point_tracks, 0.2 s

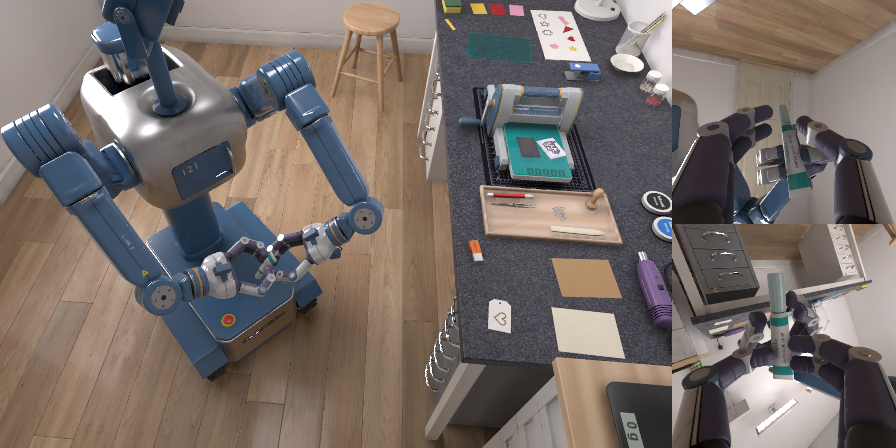R -139 79 1016, 80 -21 56, -43 -86 29, 12, tips 0 -17 129, 12 12 130, -12 13 130. L -133 94 1050, -84 48 26, 25 76 -60, 25, tips 0 22 145, 12 -20 146, -12 -21 147. Camera 1002, 0 -61 -79
0: (215.4, 276.1, 0.949)
1: (271.9, 267.4, 1.011)
2: (266.0, 253.9, 1.020)
3: (0.000, -0.017, 0.129)
4: (0.012, 0.012, 0.130)
5: (-0.012, 0.013, 0.130)
10: (319.6, 240.1, 1.019)
11: (275.7, 274.4, 1.037)
12: (272.1, 257.5, 1.064)
13: (0.000, 0.022, 0.145)
14: (0.012, -0.020, 0.146)
15: (-0.012, -0.021, 0.147)

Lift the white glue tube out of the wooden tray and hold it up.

0: (216.9, 276.6, 0.948)
1: (272.2, 265.2, 1.012)
2: (268.6, 256.8, 1.018)
3: (0.000, 0.000, 0.118)
4: (0.012, -0.001, 0.122)
5: (-0.012, -0.002, 0.122)
10: (328.2, 236.3, 1.029)
11: (285.8, 271.7, 1.047)
12: (282.1, 255.4, 1.076)
15: (-0.012, -0.021, 0.146)
